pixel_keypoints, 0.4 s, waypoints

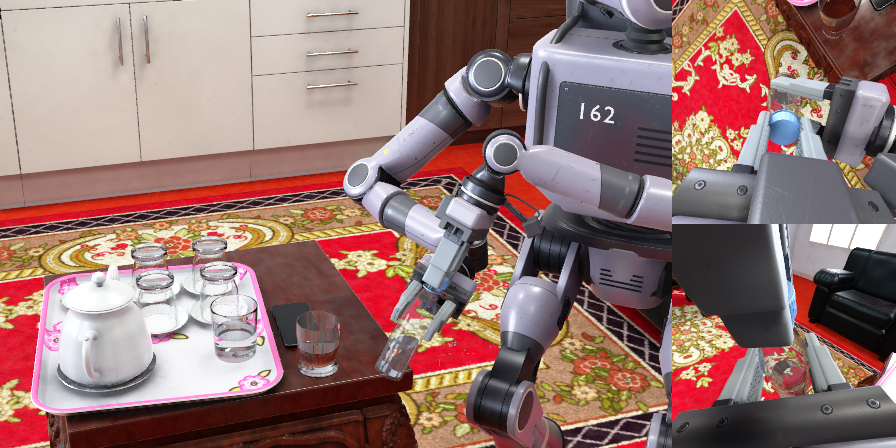R 119 144 1516, -48 48 -73, -84 -50 22, 46. L 153 78 1504, -43 88 21, 40 -2 91, 32. Camera 908, 1 -91 -41

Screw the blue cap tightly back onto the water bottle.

R610579500594656500561625499 L638472500605576497596580503
